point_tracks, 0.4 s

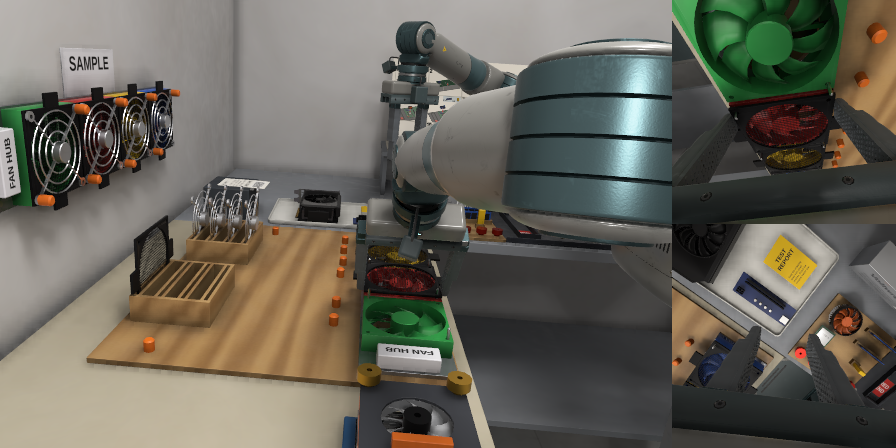R 160 -163 1239, -6 95 30, 90 -8 44, 56. L 104 91 822, -1 64 77, -100 -7 4, 119. Base. Camera 385, 6 -95 -30
0: (408.5, 101.5, 1.203)
1: (389.4, 154.0, 1.222)
2: (416.6, 153.4, 1.255)
10: (411.4, 233.4, 0.730)
11: (357.4, 278.2, 0.825)
12: (446.7, 285.1, 0.819)
base: (0.000, 0.000, 0.000)

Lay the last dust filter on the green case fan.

0: (408.6, 101.5, 1.203)
1: (389.5, 154.0, 1.222)
2: (416.7, 153.3, 1.255)
10: (412.1, 231.7, 0.729)
11: (354.8, 276.4, 0.824)
12: (450.0, 284.1, 0.818)
